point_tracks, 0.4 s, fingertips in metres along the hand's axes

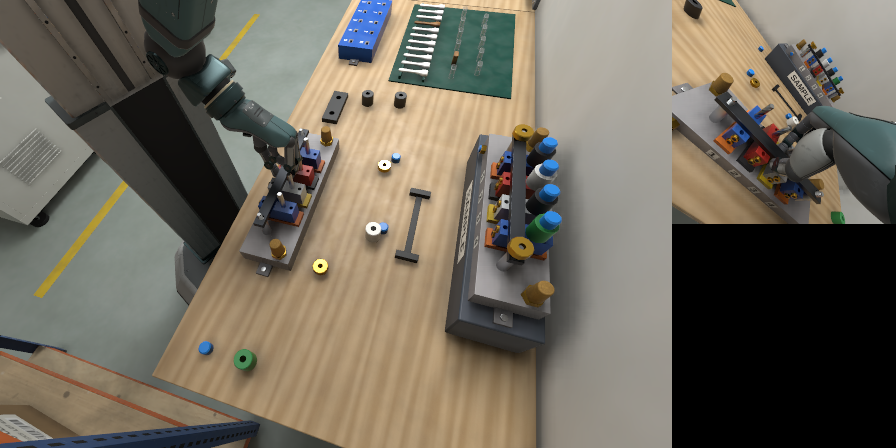R -97 -95 579, 5 64 76, 95 21 -23, 3, tips 15 35 124, 16 61 125, 7 44 63. Base. Camera 524, -5 -50 -86
0: (267.6, 110.3, 0.487)
1: (275.5, 169.6, 0.582)
2: (287.2, 171.8, 0.576)
3 thumb: (0.015, 0.035, 0.124)
4 index: (0.016, 0.061, 0.125)
5 middle: (0.007, 0.044, 0.063)
base: (0.000, 0.000, 0.000)

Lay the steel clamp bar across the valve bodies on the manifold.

0: (267.3, 110.3, 0.488)
1: (273.9, 169.3, 0.583)
2: (288.5, 172.0, 0.576)
3 thumb: (0.015, 0.030, 0.124)
4 index: (0.015, 0.066, 0.125)
5 middle: (0.007, 0.045, 0.063)
